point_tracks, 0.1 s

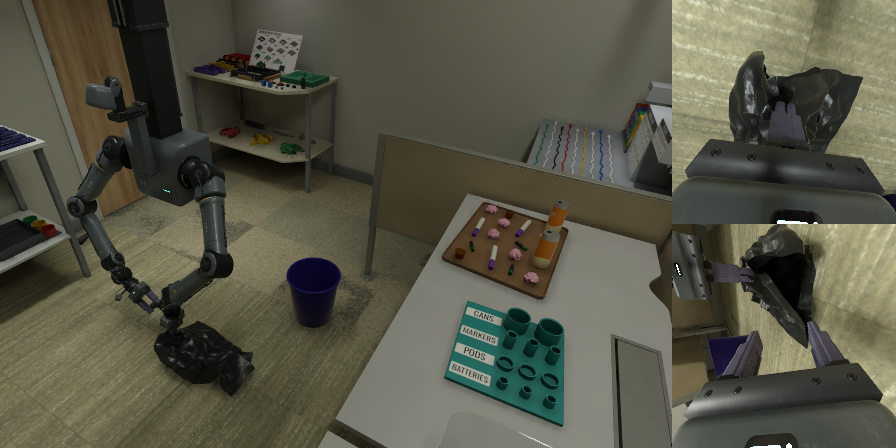R -853 387 1875, 71 70 3, -65 64 41, 65. L -725 476 1779, -22 76 61, 45 -48 75, 2. Base. Camera 1581, 4 -83 -56
0: (134.6, 287.8, 1.871)
1: (157.3, 300.6, 1.857)
2: (149.0, 310.6, 1.892)
10: (171.2, 313.3, 1.705)
11: (173.9, 328.4, 1.787)
12: (170.2, 331.7, 1.771)
base: (0.000, 0.000, 0.000)

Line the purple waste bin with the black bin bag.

0: (137.6, 294.2, 1.868)
1: (161.2, 306.5, 1.859)
2: (151.1, 317.7, 1.883)
10: (171.1, 313.2, 1.706)
11: (173.6, 328.3, 1.787)
12: (170.2, 331.4, 1.772)
